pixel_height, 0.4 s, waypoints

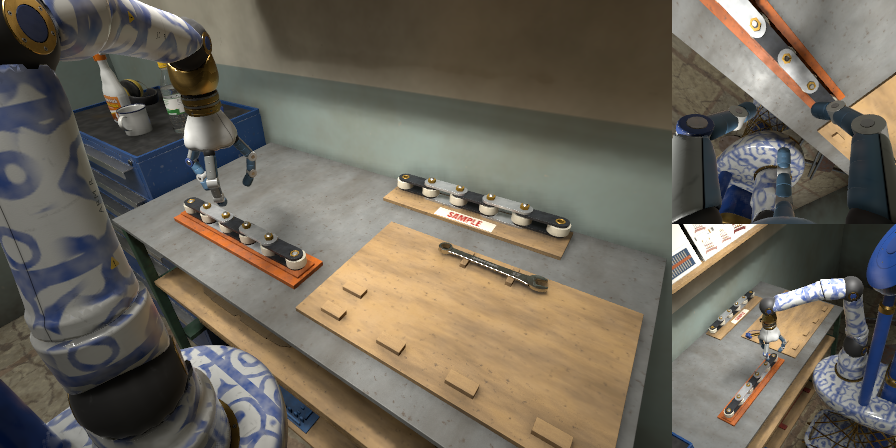R -235 346 629, 0 100 1, 91 0 -42, 70, tips 0 -43 146, 37 21 145, -37 21 145. Base. Camera 542, -4 58 82, 100 7 0

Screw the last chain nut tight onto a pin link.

done
